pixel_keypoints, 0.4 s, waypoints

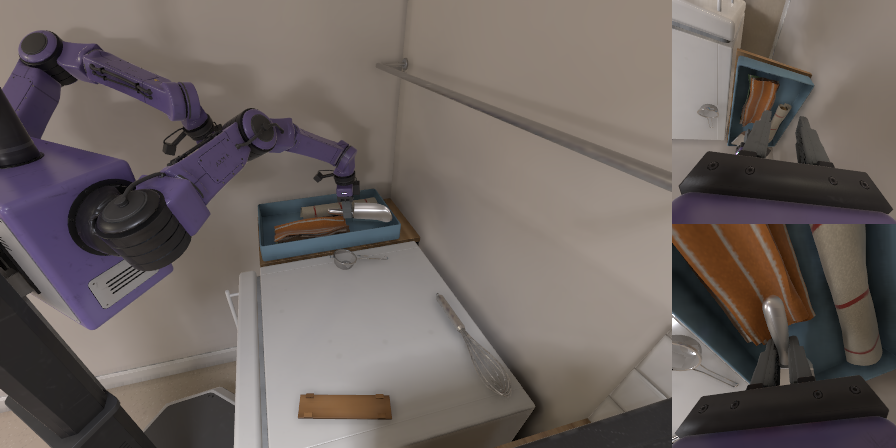R 40 -40 1051, 10 78 61, 8 -62 78, 17. L -295 -157 850, 22 54 81, -43 -69 58, 36. Base. Camera 644, -2 -82 -57

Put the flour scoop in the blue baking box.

R508444515510490521511485508 L368363500 B500500500
